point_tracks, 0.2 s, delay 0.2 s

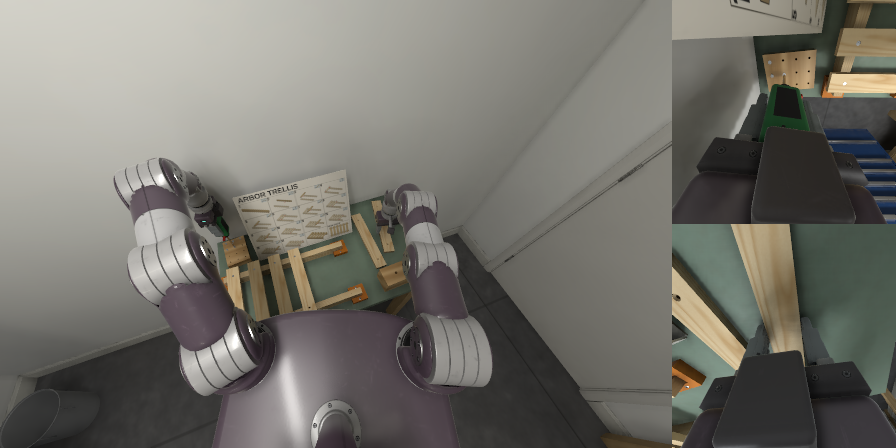R 216 28 1050, 0 56 83, 99 -10 6, 47. L -426 12 854, 2 56 83, 17 82 -55, 46. Base. Camera 902, 0 -56 -83
0: (388.0, 213.4, 0.950)
1: (375.7, 229.9, 1.048)
2: (390.4, 228.4, 1.052)
10: (202.7, 206.0, 0.755)
11: (217.6, 233.9, 0.836)
12: (219.6, 219.0, 0.872)
base: (0.000, 0.000, 0.000)

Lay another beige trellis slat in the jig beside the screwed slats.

0: (388.1, 213.6, 0.951)
1: (377.2, 229.9, 1.049)
2: (389.0, 228.8, 1.053)
10: (203.7, 207.3, 0.759)
11: (218.6, 233.8, 0.843)
12: (220.2, 221.2, 0.874)
